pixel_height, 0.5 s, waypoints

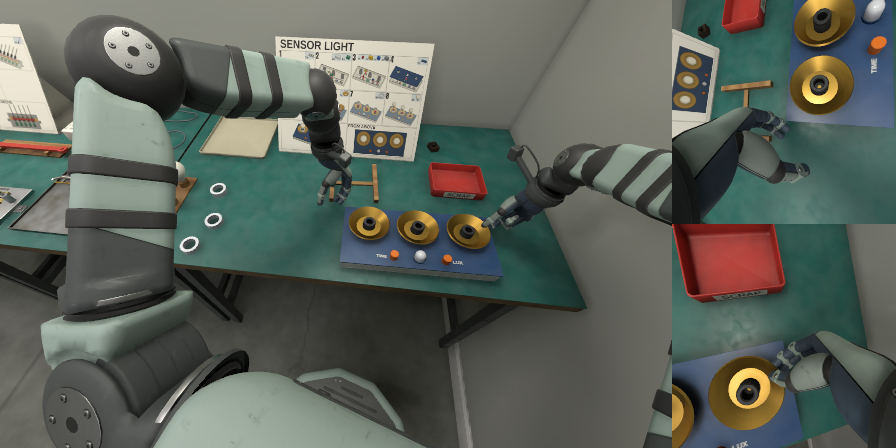R 346 491 353, -67 72 -18, 63 68 37, 2, tips 12 33 104, 19 49 105, 6 47 105, -8 36 47. L -13 464 403, -32 84 -44, -64 -53 -56, 49, tips 12 -9 105, 20 -71 105, 5 -70 105, -8 -34 56. Base. Head 22 54. Camera 546, 0 81 58, 100 0 0

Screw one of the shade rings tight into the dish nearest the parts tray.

R492217072500500500513t500492500i501504500m499506500r500498507 L280205062511551475503t500502500i500499500m500499500r500500500 B500500500
